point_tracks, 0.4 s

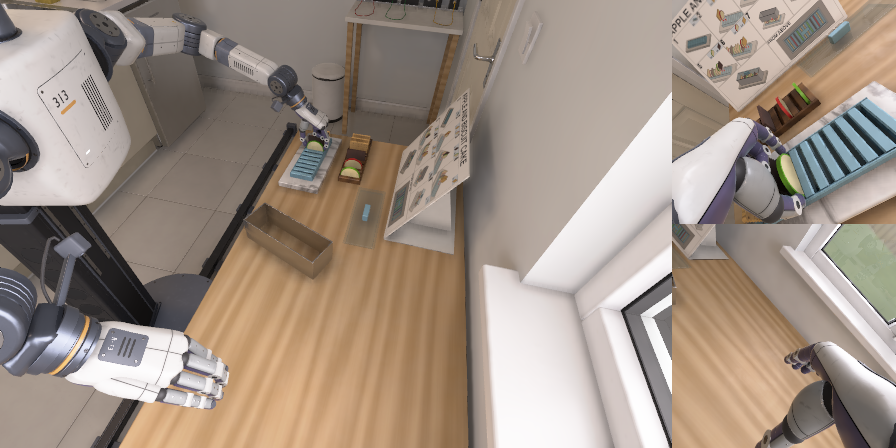R -215 201 460, -3 67 74, 100 -1 5, 96, tips 15 -12 123, 21 106 124, 4 106 125, -13 107 122, -28 104 102. L -69 -266 1150, -3 67 74, -96 -22 16, 37, tips 15 -11 124, 15 -81 126, 6 -45 62, -10 -42 56, -22 -41 51. Base. Camera 732, 3 -67 -74
0: (140.5, 334.3, 0.372)
1: (130.8, 374.0, 0.458)
2: (219.1, 371.6, 0.463)
3: (0.015, -0.012, 0.123)
4: (0.021, 0.106, 0.124)
5: (0.004, 0.106, 0.125)
6: (-0.013, 0.107, 0.122)
7: (-0.028, 0.104, 0.102)
10: (313.7, 110.9, 1.061)
11: (306.4, 142.0, 1.155)
12: (322.5, 145.1, 1.145)
13: (0.015, -0.011, 0.124)
14: (0.015, -0.081, 0.126)
15: (0.006, -0.045, 0.062)
16: (-0.010, -0.042, 0.056)
17: (-0.022, -0.041, 0.051)
base: (0.000, 0.000, 0.000)

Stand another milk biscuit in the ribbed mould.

10: (313.5, 102.2, 1.039)
11: (304.1, 134.2, 1.134)
12: (324.6, 138.1, 1.123)
13: (0.015, -0.002, 0.124)
14: (0.015, -0.091, 0.125)
15: (0.006, -0.044, 0.068)
16: (-0.010, -0.042, 0.062)
17: (-0.021, -0.039, 0.057)
